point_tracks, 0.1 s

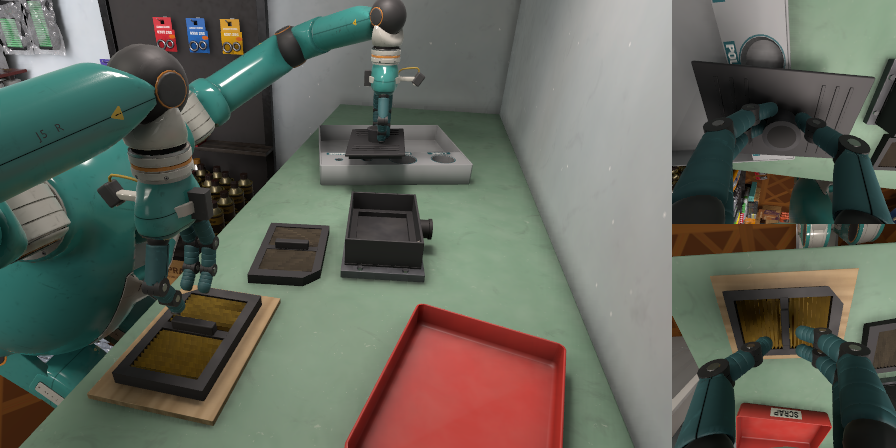R -177 78 520, -1 88 47, 22 -46 86, 25, tips 0 -21 145, 12 21 146, -12 21 147. L 100 -201 976, -1 88 47, -8 47 -88, 23, tips 0 20 145, 12 -15 146, -12 -25 147. Base. Camera 402, 1 -88 -47
0: (167.8, 196.6, 0.464)
1: (174.9, 301.1, 0.501)
2: (194.4, 278.7, 0.540)
3: (0.000, -0.021, 0.145)
4: (0.012, 0.021, 0.146)
5: (-0.012, 0.021, 0.147)
10: (383.6, 75.7, 0.920)
11: (380.5, 135.0, 0.957)
12: (380.3, 129.4, 0.996)
13: (0.000, 0.020, 0.145)
14: (0.012, -0.015, 0.146)
15: (-0.012, -0.025, 0.147)
base: (0.000, 0.000, 0.000)

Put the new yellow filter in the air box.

0: (171.5, 212.4, 0.474)
1: (178.0, 313.7, 0.511)
2: (197.2, 290.9, 0.549)
3: (0.000, -0.022, 0.145)
4: (0.012, 0.021, 0.147)
10: (383.6, 75.5, 0.920)
11: (380.5, 133.9, 0.964)
12: (380.4, 130.2, 0.988)
13: (0.000, 0.005, 0.139)
15: (-0.012, -0.001, 0.137)
